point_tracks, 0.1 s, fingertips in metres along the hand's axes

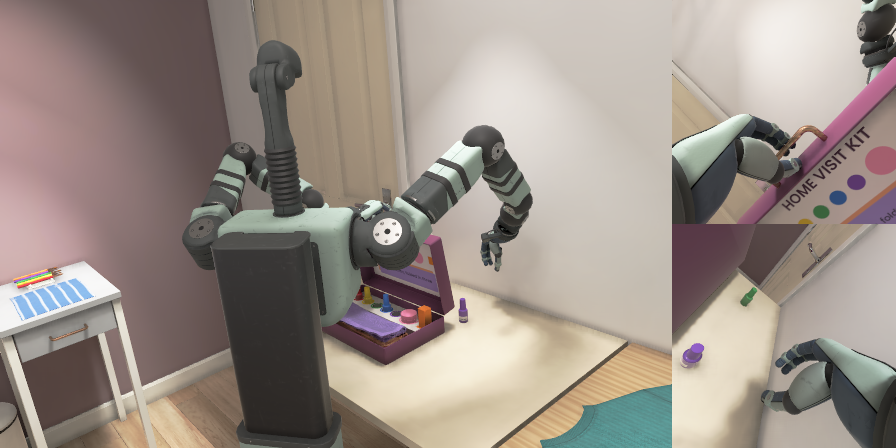R 439 114 1608, 10 95 30, -24 -27 93, 34, tips 13 16 104, 20 63 105, 5 63 105, -8 34 55. L 147 -3 1609, 64 47 61, -46 87 -18, 13, tips 13 -27 104, 20 -53 105, 5 -52 105, -9 -34 56. Base. Camera 798, -11 -95 -30
0: (490.6, 223.0, 1.571)
1: (496.4, 266.8, 1.582)
2: (486.8, 260.3, 1.633)
3 thumb: (0.013, 0.016, 0.104)
4 index: (0.020, 0.063, 0.105)
5 middle: (0.005, 0.063, 0.105)
6 ring: (-0.008, 0.034, 0.055)
10: (361.5, 200.8, 1.535)
11: (384.8, 226.9, 1.606)
12: (390.0, 216.8, 1.612)
13 thumb: (0.013, -0.027, 0.104)
14 index: (0.020, -0.053, 0.105)
15 middle: (0.005, -0.052, 0.105)
16 ring: (-0.009, -0.034, 0.056)
base: (0.000, 0.000, 0.000)

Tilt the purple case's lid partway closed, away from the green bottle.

0: (486.4, 223.2, 1.580)
1: (492.3, 266.7, 1.591)
2: (482.5, 260.3, 1.641)
10: (359.3, 198.8, 1.528)
11: (382.7, 225.3, 1.599)
12: (388.2, 214.8, 1.605)
13 thumb: (0.013, -0.026, 0.104)
14 index: (0.020, -0.052, 0.106)
